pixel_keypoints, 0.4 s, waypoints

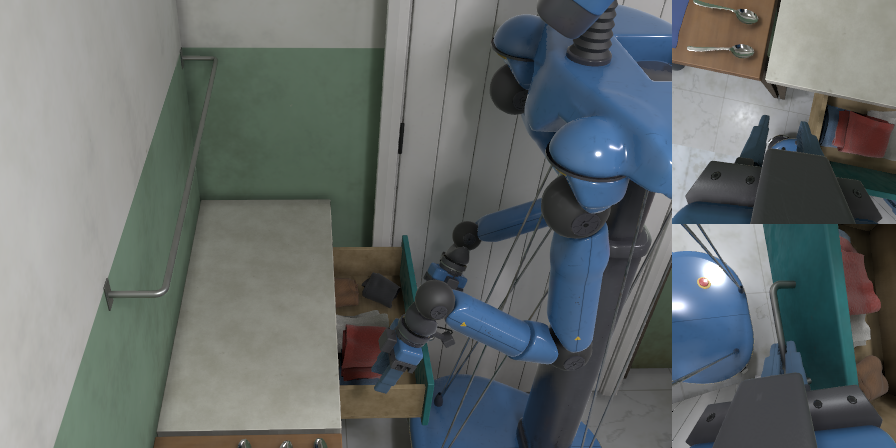R 244 229 1865, -40 89 21, -89 -33 -31, 10. L 92 313 1459, -42 76 49, -7 -57 82, 41. Base. Camera 2014, 2 -79 -62

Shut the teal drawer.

R568587504536634498531627497 L572667500 B500500500
